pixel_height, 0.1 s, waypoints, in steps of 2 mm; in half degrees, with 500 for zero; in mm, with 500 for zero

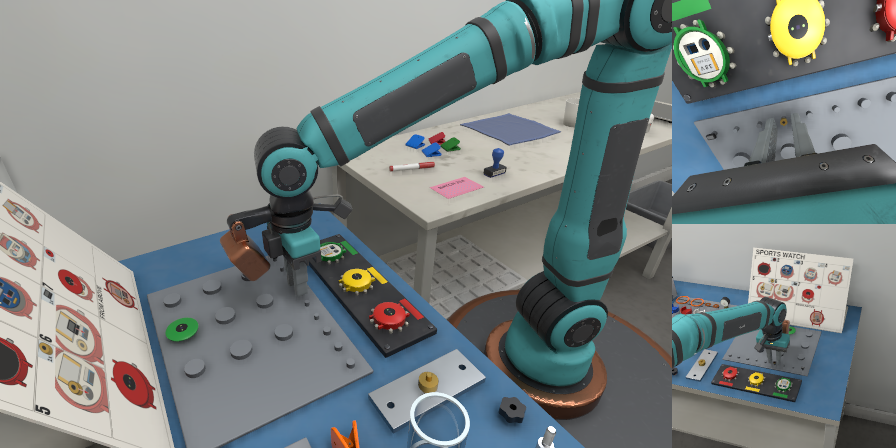R -80 474 572, 0 100 0, 48 0 -88, 21. Camera 1302, -2 53 85, 100 3 0

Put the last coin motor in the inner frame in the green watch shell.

R296282414500500500487
